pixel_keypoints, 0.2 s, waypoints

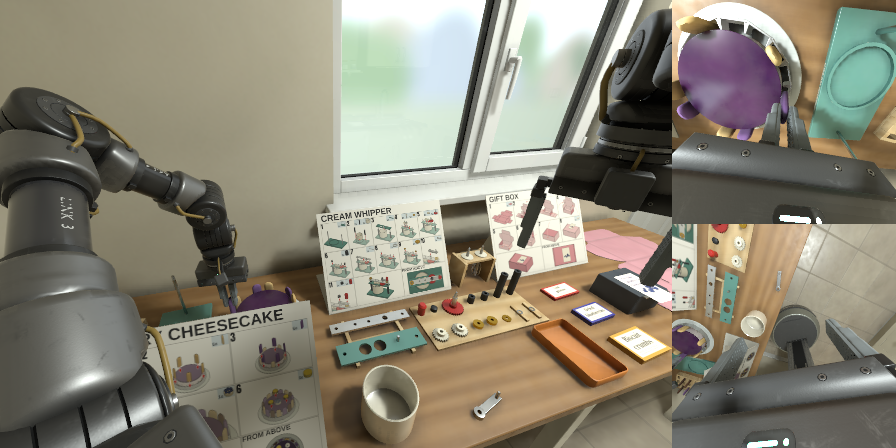R 306 37 332, 0 88 47, 77 30 -57, 110. L -277 201 699, 0 88 47, -98 9 -15, 11. Base. Camera 1357, 0 -88 -47

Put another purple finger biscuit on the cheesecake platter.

R794399498 L387568515391622515400620513 B500500500
